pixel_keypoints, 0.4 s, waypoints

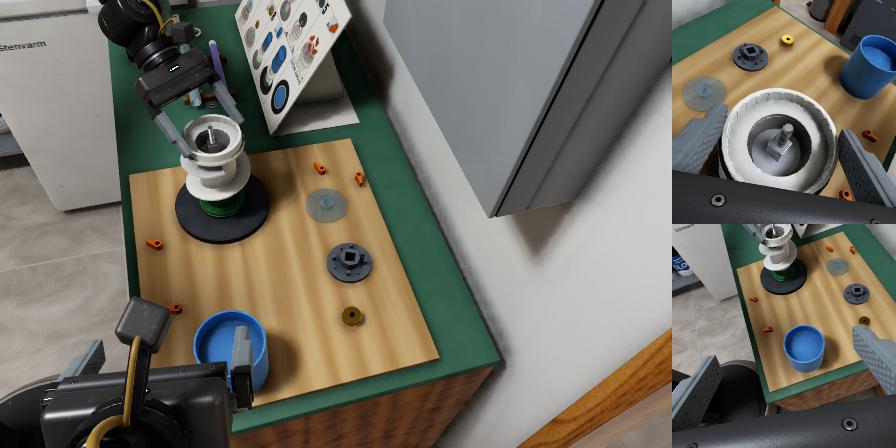R -139 105 464, -11 -25 96, 99 -8 10, 110. L -195 -142 871, 54 82 18, -69 56 -45, 91. Camera 837, 6 -58 -81

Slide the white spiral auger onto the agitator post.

R300819499 L333284524352405527402358521
